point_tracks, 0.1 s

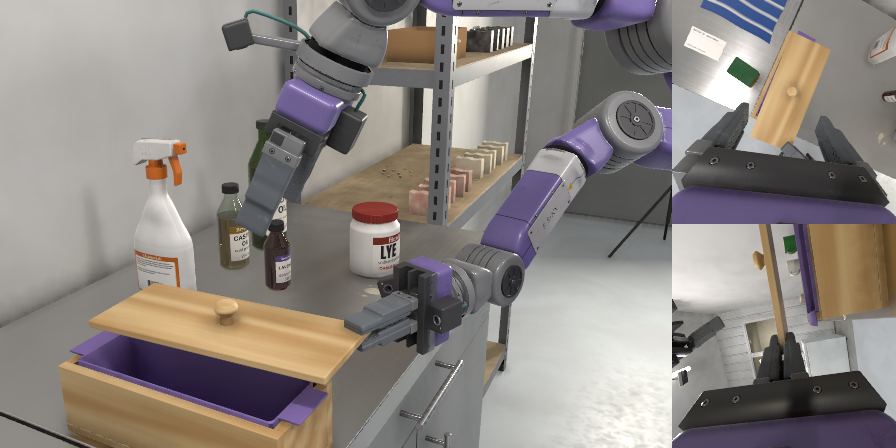R 26 114 704, -74 23 -63, 1 95 32, 8. L -61 -22 641, -41 83 38, 22 -32 92, 94. Camera 481, 0 -95 -33
0: (433.9, 297.1, 0.780)
1: (359.9, 318.7, 0.700)
2: (359.9, 342.7, 0.709)
10: (322.6, 87.0, 0.595)
11: (288.7, 184.4, 0.693)
12: (252.1, 218.5, 0.588)

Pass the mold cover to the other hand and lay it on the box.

0: (428.8, 316.5, 0.768)
1: (350.3, 342.8, 0.692)
2: (350.3, 360.1, 0.699)
10: (322.7, 86.8, 0.595)
11: (288.8, 184.3, 0.693)
12: (252.3, 218.2, 0.588)
